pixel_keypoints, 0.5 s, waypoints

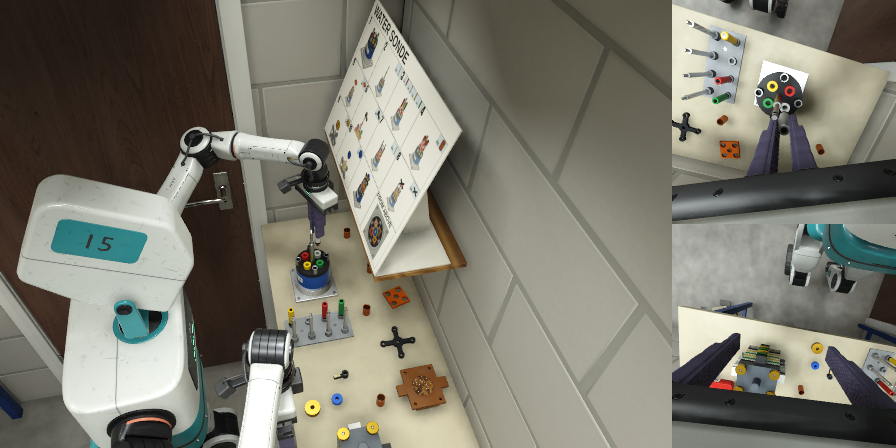R -104 375 1016, -1 69 72, -25 -70 67, 128. L -51 17 1440, 0 70 72, -59 -58 56, 14. Base. Camera 1254, 1 -70 -72

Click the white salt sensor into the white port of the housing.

R440747500 L478466507478510504482517510 B500500500
